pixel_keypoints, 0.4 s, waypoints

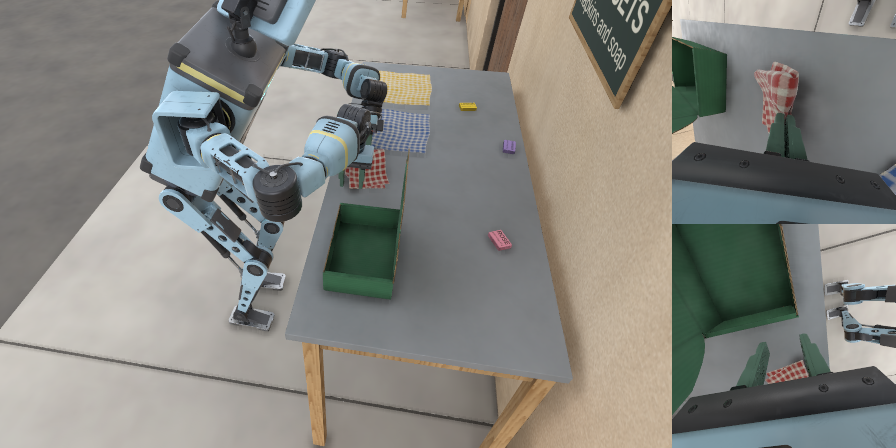R 45 -119 1281, 0 70 72, -98 -12 12, 44. L 106 -242 1514, -10 99 11, 12 -10 99, 2. Base. Camera 973, 0 -70 -71

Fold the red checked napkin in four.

R515386500 L535341522531392518531392524 B500500500
